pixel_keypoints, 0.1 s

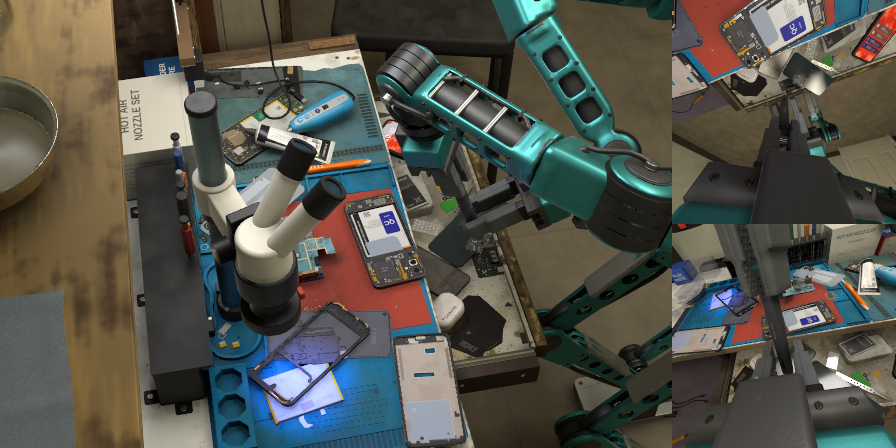R 189 -8 1466, -87 41 26, -17 -76 63, 27. L 155 -56 1398, 34 55 76, 33 -83 45, 15. Camera 1192, -2 -63 -77

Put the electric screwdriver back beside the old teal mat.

R721442508643509501634470501 L592349499617424498617443501
